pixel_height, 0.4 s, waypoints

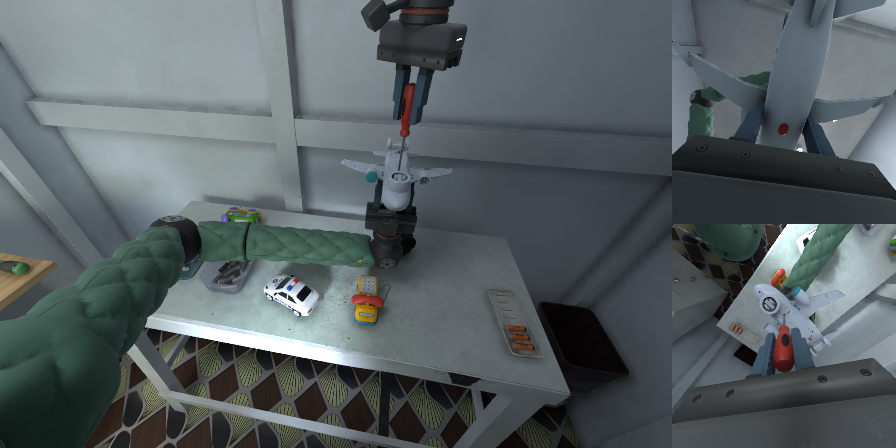R 117 145 461, 0 100 3, -72 -2 70, 22. L 123 289 488, 0 -100 0, -99 0 16, 51. Base. Head 9 39. Camera 684, 0 64 77, 100 0 0

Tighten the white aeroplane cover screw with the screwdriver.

R405108546500543501478 L394179398500500500490
